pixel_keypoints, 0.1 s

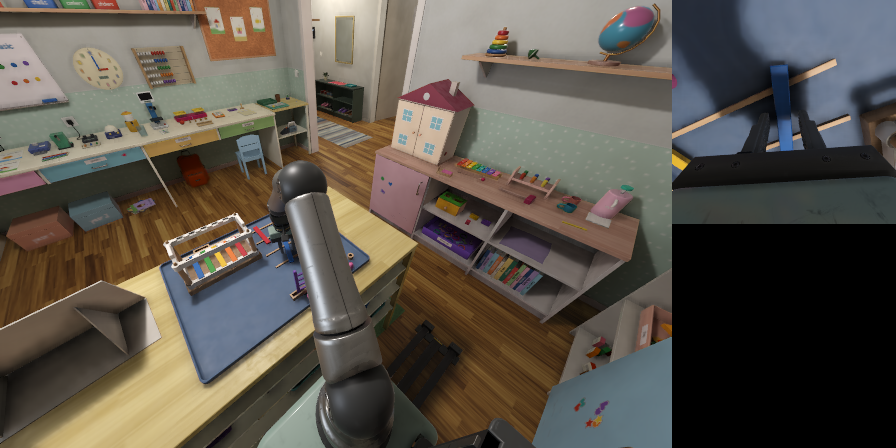R -200 101 940, 0 75 66, -93 25 -28, 37. Base. Camera 732, 0 -74 -67

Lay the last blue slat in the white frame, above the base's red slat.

R447504502 B500500500
